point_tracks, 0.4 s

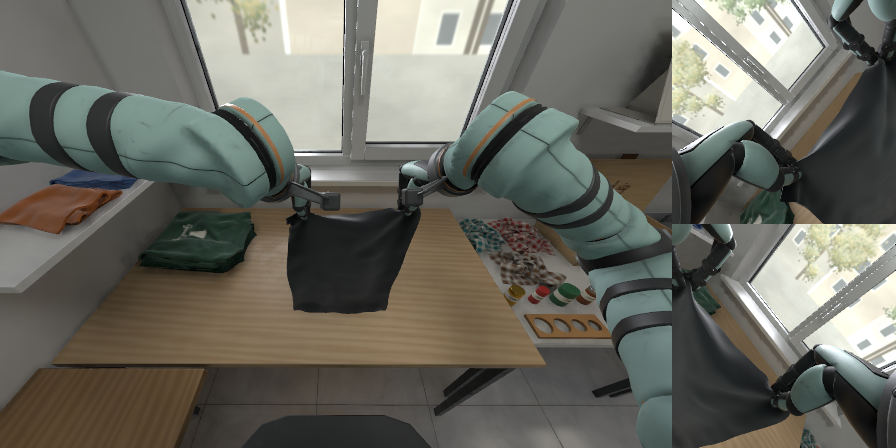R 121 -31 399, -3 63 77, -18 -77 62, 0, tips 9 29 104, 16 40 105, 5 43 106. L -57 -25 393, 2 63 78, -10 78 -62, 0, tips 16 -28 104, 18 -41 105, 4 -39 104. Base. Head 0 40. Camera 1532, 0 -75 -66
0: (425.9, 144.8, 0.307)
1: (404.7, 209.7, 0.393)
2: (400.6, 201.6, 0.406)
3: (0.009, 0.029, 0.104)
4: (0.016, 0.040, 0.105)
5: (0.005, 0.043, 0.106)
10: (291.1, 148.2, 0.300)
11: (301.7, 213.1, 0.387)
12: (303.8, 204.7, 0.399)
13: (0.016, -0.028, 0.104)
14: (0.018, -0.041, 0.105)
15: (0.004, -0.039, 0.104)
base: (0.000, 0.000, 0.000)
head: (0.000, 0.700)

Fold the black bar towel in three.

0: (423.6, 155.3, 0.304)
1: (403.4, 219.8, 0.388)
2: (399.6, 211.6, 0.401)
3: (0.015, 0.050, 0.097)
4: (0.016, 0.028, 0.100)
5: (0.004, 0.035, 0.102)
10: (285.7, 166.7, 0.308)
11: (296.7, 227.7, 0.393)
12: (299.2, 219.2, 0.405)
13: (0.015, -0.047, 0.098)
14: (0.016, -0.028, 0.100)
15: (0.004, -0.034, 0.102)
